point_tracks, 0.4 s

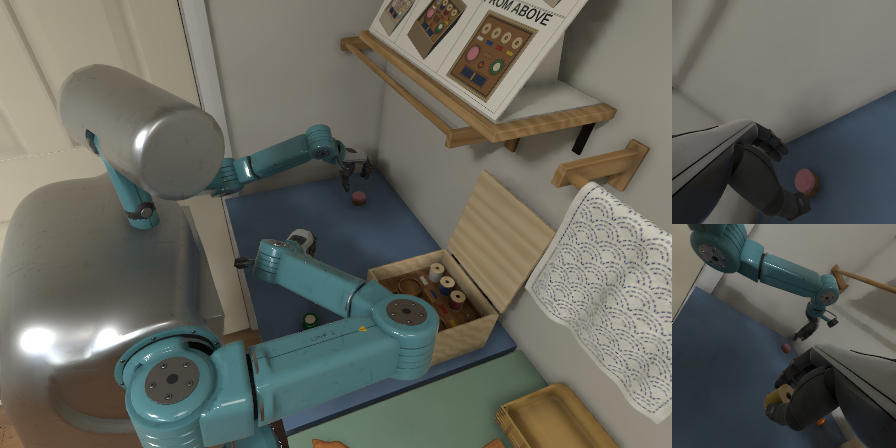R -79 89 954, 8 55 83, 32 -80 50, 22, tips 16 29 124, 21 63 125, 4 68 125. L 61 -127 1193, 8 67 73, -71 56 -43, 61, tips 15 -9 124, 21 -85 125, 4 -85 125. Base. Camera 807, 2 -75 -67
0: (293.7, 233.5, 0.854)
1: (298.7, 267.9, 0.943)
2: (305.2, 252.9, 0.964)
3: (0.016, 0.029, 0.124)
4: (0.021, 0.063, 0.125)
5: (0.004, 0.068, 0.125)
10: (353.4, 147.8, 1.105)
11: (345.9, 187.5, 1.176)
12: (364.7, 173.5, 1.211)
13: (0.015, -0.009, 0.124)
14: (0.021, -0.085, 0.125)
15: (0.004, -0.085, 0.125)
base: (0.000, 0.000, 0.000)

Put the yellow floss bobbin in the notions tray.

0: (311.0, 222.1, 0.823)
1: (317.3, 257.7, 0.912)
2: (323.1, 248.2, 0.925)
3: (0.017, 0.042, 0.120)
4: (0.021, 0.057, 0.123)
5: (0.004, 0.062, 0.123)
10: (353.4, 147.9, 1.105)
11: (345.8, 187.7, 1.176)
12: (364.7, 173.6, 1.211)
13: (0.015, -0.008, 0.124)
